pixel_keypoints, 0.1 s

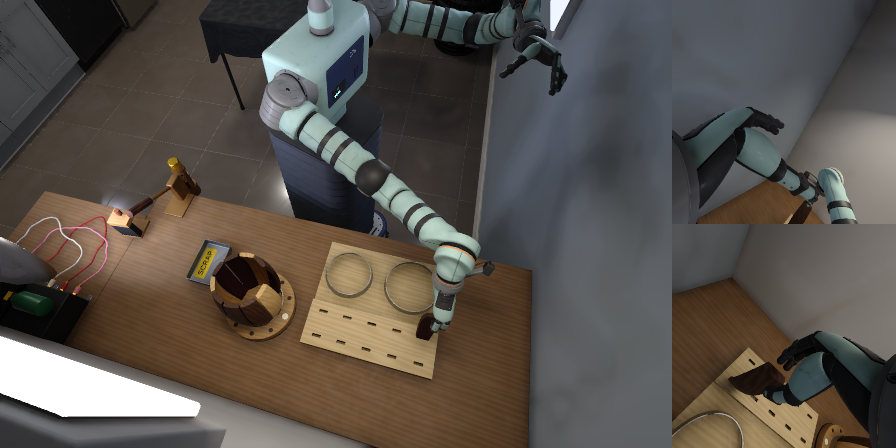R 245 211 840, 9 34 94, -26 92 -31, 34, tips 12 16 104, 18 63 105, 4 63 106. L 389 -291 717, -58 80 -16, -76 -45 47, 81, tips 13 10 103, 18 -89 104, 3 -89 105. Base. Camera 1115, -5 -48 -88

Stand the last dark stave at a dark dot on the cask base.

R608629532601621526598650530t501505499i500498500m500499500 L718221500 B500500500
